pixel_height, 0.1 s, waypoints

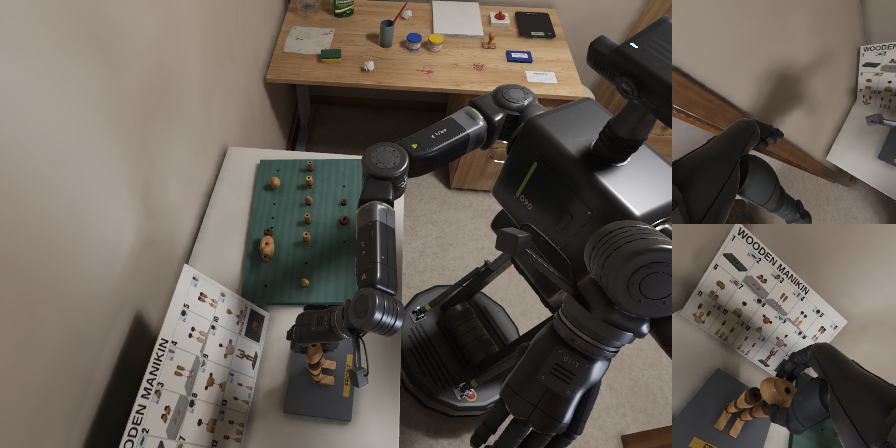R -56 830 249, -5 100 1, -99 -5 12, 30, tips 15 22 124, 24 67 125, 7 68 125, -10 43 56, -22 42 50. L 194 523 94, 0 100 0, 58 0 81, 96, tips 15 12 123, 21 -106 124, 4 -106 125, -13 -107 122, -28 -104 102. Base. Camera 1050, -1 83 55, 100 1 0

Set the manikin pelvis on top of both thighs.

R313349198500502501486t501517496i499493498m500491497r500500500l501500500 L502399526499500500500 B500500500
